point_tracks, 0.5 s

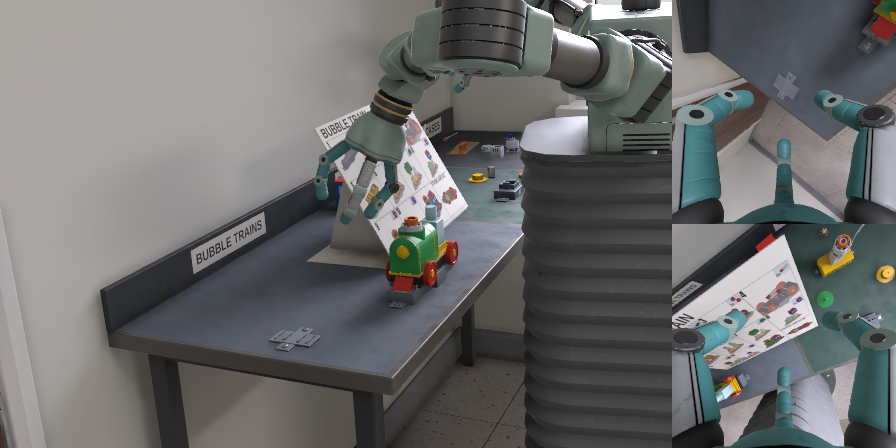R 227 -316 1864, -32 81 48, 95 26 20, 90, tips 0 -53 147, 46 27 146, -46 26 146. L 17 -29 1348, -39 87 31, 80 16 58, 73, tips 0 45 147, 39 -22 146, -39 -22 147. Base. Camera 566, -7 -95 -29
0: (465.1, 20.7, 1.806)
1: (418.6, 65.6, 1.853)
2: (466.5, 80.7, 1.875)
3: (0.000, -0.053, 0.147)
4: (0.046, 0.027, 0.146)
5: (-0.046, 0.026, 0.146)
10: (378.1, 133.6, 1.311)
11: (370.2, 209.3, 1.375)
12: (321.5, 199.0, 1.321)
13: (0.000, 0.045, 0.147)
14: (0.039, -0.022, 0.146)
15: (-0.039, -0.022, 0.147)
base: (0.000, 0.000, 0.000)

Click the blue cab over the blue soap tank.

0: (464.7, 21.0, 1.807)
1: (418.1, 65.9, 1.854)
2: (466.2, 81.0, 1.876)
10: (377.7, 133.8, 1.312)
11: (370.0, 209.5, 1.376)
12: (321.0, 199.2, 1.322)
15: (-0.039, -0.022, 0.146)
base: (-0.033, -0.104, 0.289)
